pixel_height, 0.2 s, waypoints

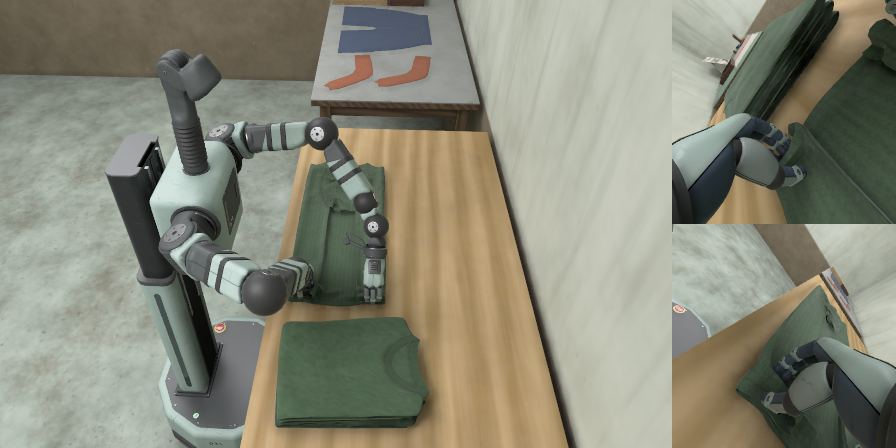R -111 1172 1008, 1 100 0, 7 -1 100, 27, tips 12 15 105, 18 55 106, 3 55 105, -11 50 103. L 82 1172 984, 1 100 -1, 6 1 100, 24, tips 12 -18 105, 18 -55 106, 3 -55 106, -11 -51 103. Base. Camera 1188, -1 67 74, 100 1 0

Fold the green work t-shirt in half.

R301289012500500500489t500506500i500492499m500495500r500494499 L368295013501500500488t500493500i500507500m500506500r500507499 B500500500
